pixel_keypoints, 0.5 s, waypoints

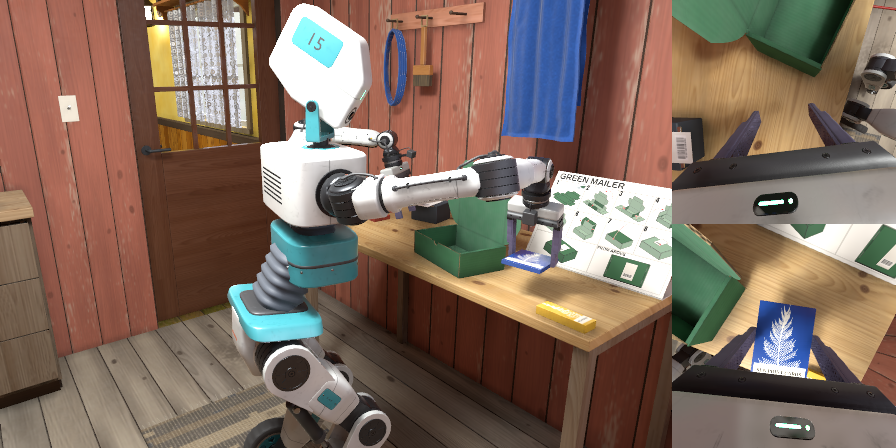R 533 87 1390, 14 85 50, 76 22 -60, 102. L 244 -44 1802, 26 95 17, -56 29 -78, 89. Base. Camera 1357, -1 -96 -29

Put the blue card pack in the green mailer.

R652459563624509542664515587 L543429573552478578550466584 B500500500
